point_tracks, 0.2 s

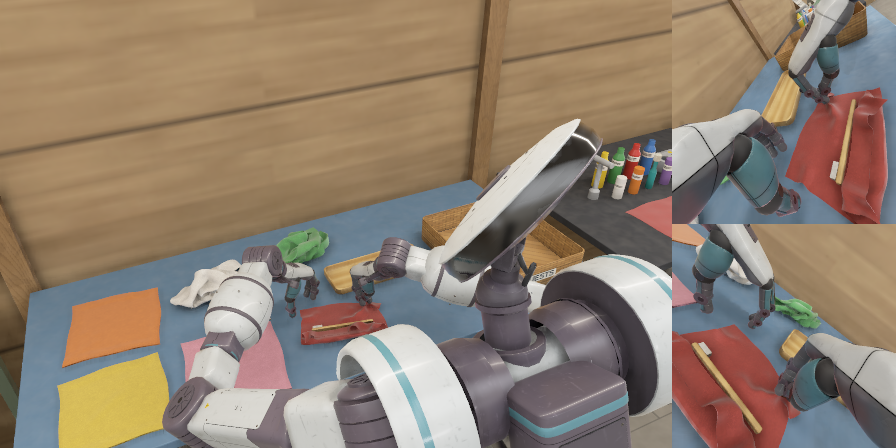R 86 227 1586, 5 84 54, -50 -45 74, 0, tips 19 70 145, 30 60 152, 5 62 153. L -100 231 1575, 4 83 55, -54 48 -69, 70, tips 21 -13 153, 30 -103 155, 6 -103 155. Base. Camera 1898, -4 -84 -55
0: (363.3, 267.7, 1.521)
1: (365.9, 301.7, 1.579)
2: (362.3, 297.9, 1.593)
3: (0.019, 0.070, 0.145)
4: (0.030, 0.060, 0.152)
5: (0.005, 0.062, 0.153)
10: (297.6, 269.4, 1.509)
11: (291.8, 310.5, 1.544)
12: (309.6, 292.6, 1.606)
13: (0.021, -0.013, 0.153)
14: (0.030, -0.103, 0.155)
15: (0.006, -0.103, 0.155)
base: (0.000, 0.000, 0.000)

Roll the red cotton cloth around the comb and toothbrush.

0: (363.2, 267.6, 1.521)
1: (365.9, 301.7, 1.579)
2: (362.2, 297.9, 1.594)
3: (0.025, 0.080, 0.139)
4: (0.029, 0.046, 0.145)
5: (0.007, 0.053, 0.149)
10: (298.3, 269.3, 1.511)
11: (291.4, 309.7, 1.548)
12: (311.9, 293.3, 1.605)
13: (0.021, -0.012, 0.153)
